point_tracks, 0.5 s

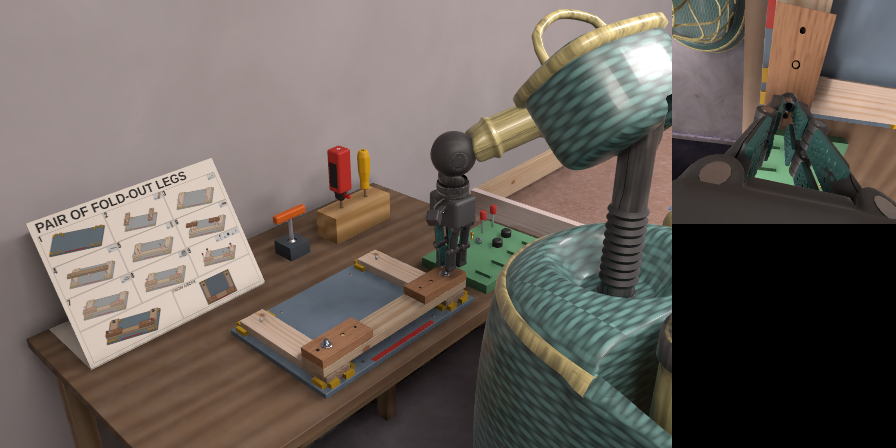R 236 70 1494, 6 88 47, -57 -36 74, 13. Camera 862, -5 -89 -46
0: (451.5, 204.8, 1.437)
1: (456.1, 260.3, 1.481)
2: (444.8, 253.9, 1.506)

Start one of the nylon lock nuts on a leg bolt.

0: (453.4, 209.4, 1.427)
1: (451.9, 265.6, 1.471)
2: (453.7, 259.1, 1.493)
